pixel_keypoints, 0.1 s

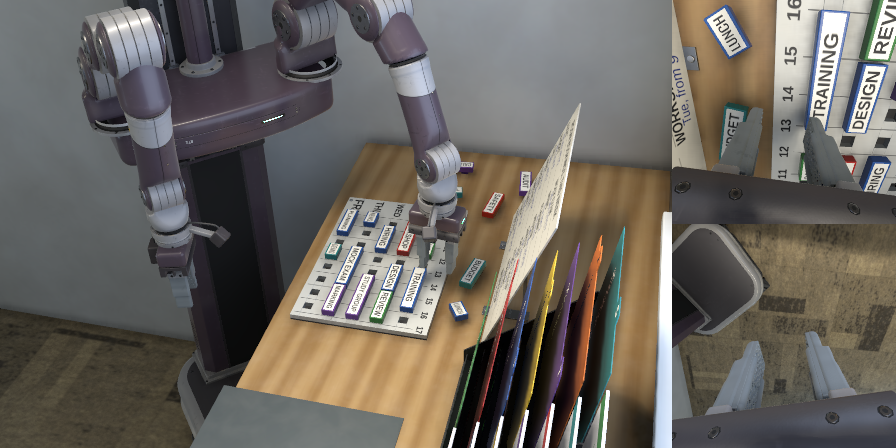R -271 122 1616, 8 80 59, -2 59 -81, 42. L 191 71 1674, 7 80 59, -91 -20 37, 42. Base. Camera 1106, -8 -80 -59

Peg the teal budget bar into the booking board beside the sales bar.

R338521500 L624471505608543505638554504 B500500500
